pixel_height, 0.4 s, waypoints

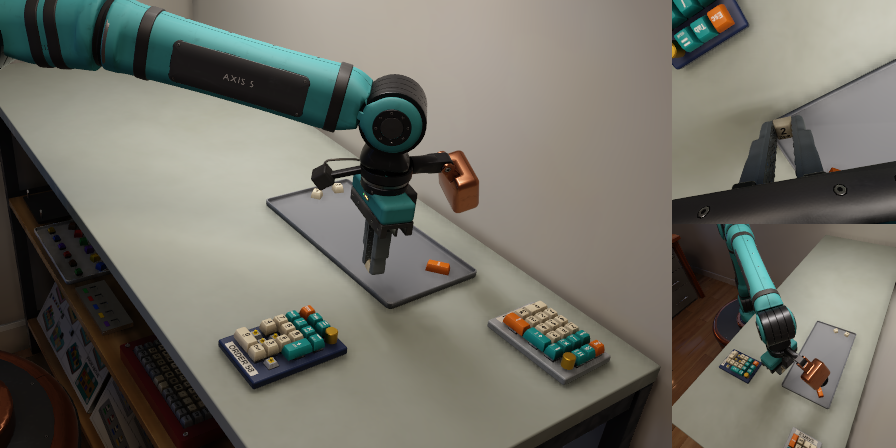R 103 587 902, 0 100 1, -34 -1 94, 17. Camera 658, 4 51 86, 100 -8 0

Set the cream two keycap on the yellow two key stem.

R343271074500598500483
